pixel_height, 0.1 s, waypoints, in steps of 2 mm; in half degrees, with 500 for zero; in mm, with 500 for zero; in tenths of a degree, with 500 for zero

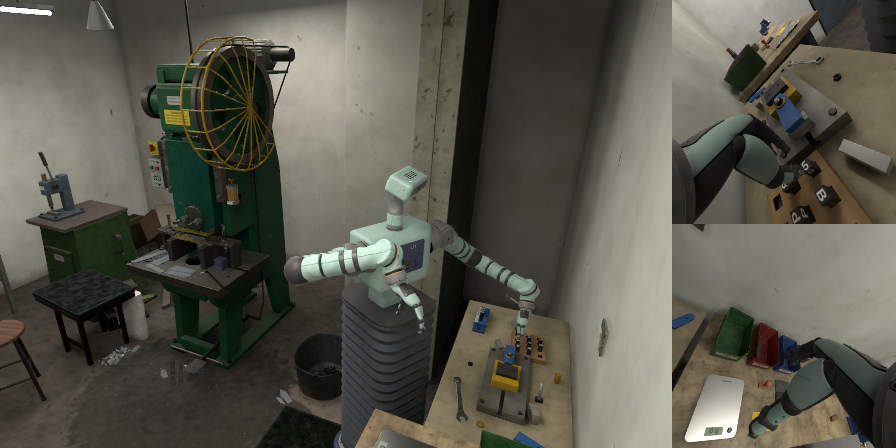R 211 710 1041, 0 100 0, 55 -1 -84, 81, tips 13 -10 103, 18 89 104, 3 90 105. L 785 1123 1538, -1 100 0, 37 0 93, 11, tips 13 -23 104, 12 -56 105, 5 -36 62. Base. Camera 2083, 0 37 93, 100 0 0

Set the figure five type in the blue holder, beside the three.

R409320687500500500500 L519335480499496499501t500500500i500501500m500500500 B500501499
